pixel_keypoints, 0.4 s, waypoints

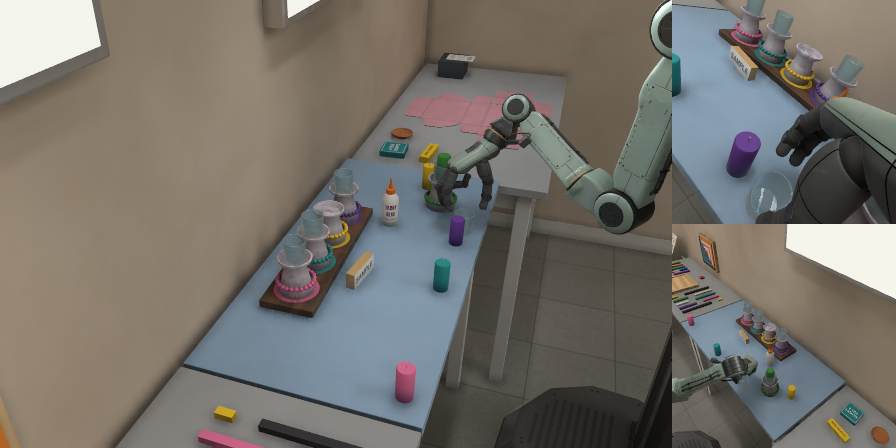R 329 -52 1609, 2 94 33, -100 3 -4, 67, tips 19 13 149, 31 99 150, 8 99 150, -13 49 80. Base. Camera 1699, -1 -85 -52

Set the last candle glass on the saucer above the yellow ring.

R629418511642485511611487511t500500500i500500500m500500500r500500499 B500500500
